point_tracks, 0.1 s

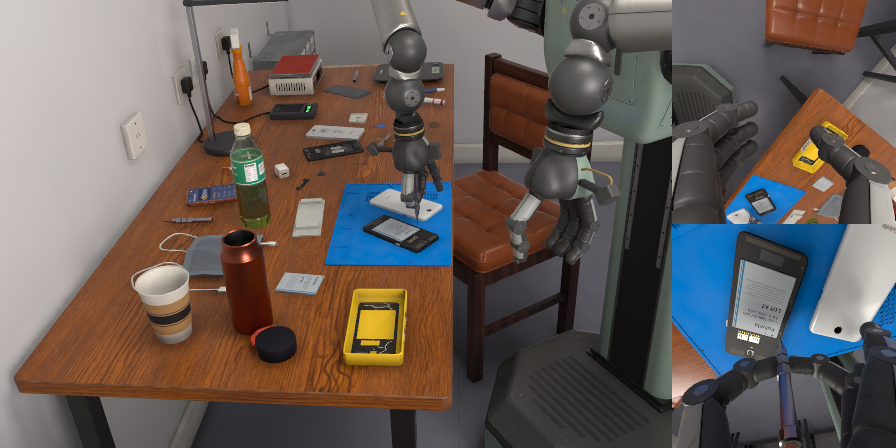R 166 -43 1471, 16 87 47, 38 -49 78, 5, tips 0 -13 129, 23 81 144, 0 10 131, -23 81 144. L 289 34 1012, -8 90 42, -91 10 -40, 52, tips 0 36 145, 23 -34 146, 0 -34 146, -23 -34 146. Base. Camera 770, -8 -87 -49
0: (410.2, 147.7, 1.415)
1: (414.8, 204.8, 1.461)
2: (418.4, 199.1, 1.481)
3: (0.000, -0.013, 0.129)
4: (0.023, 0.081, 0.144)
5: (0.000, 0.010, 0.131)
6: (-0.023, 0.081, 0.144)
10: (559.9, 167.2, 0.962)
11: (520.5, 250.5, 0.998)
12: (561.7, 244.5, 1.027)
13: (0.000, 0.036, 0.145)
14: (0.023, -0.034, 0.146)
15: (0.000, -0.034, 0.146)
16: (-0.023, -0.034, 0.146)
base: (0.000, 0.000, 0.000)

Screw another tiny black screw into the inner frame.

0: (408.5, 148.4, 1.412)
1: (416.4, 204.0, 1.463)
2: (414.3, 199.5, 1.480)
3: (0.000, 0.009, 0.111)
4: (0.023, 0.082, 0.144)
5: (0.000, -0.023, 0.099)
6: (-0.023, 0.082, 0.144)
10: (559.9, 167.4, 0.961)
11: (520.6, 250.7, 0.998)
12: (561.8, 244.6, 1.027)
15: (0.000, -0.034, 0.147)
16: (-0.023, -0.034, 0.147)
